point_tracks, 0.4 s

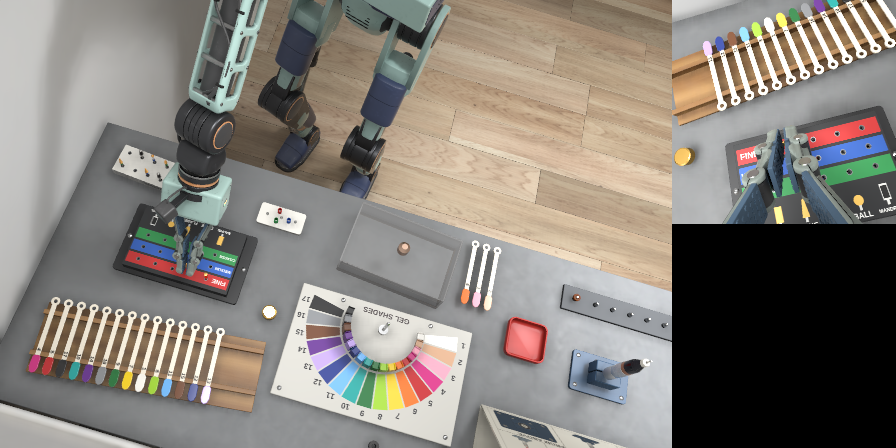R -257 67 1108, -24 75 61, -96 -29 -1, 4. Base. Camera 1161, 11 -37 -92
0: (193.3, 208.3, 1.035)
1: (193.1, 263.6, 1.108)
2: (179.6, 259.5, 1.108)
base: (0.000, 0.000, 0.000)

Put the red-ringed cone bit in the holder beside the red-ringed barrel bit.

0: (193.1, 209.9, 1.041)
1: (191.7, 264.3, 1.115)
2: (180.7, 261.0, 1.115)
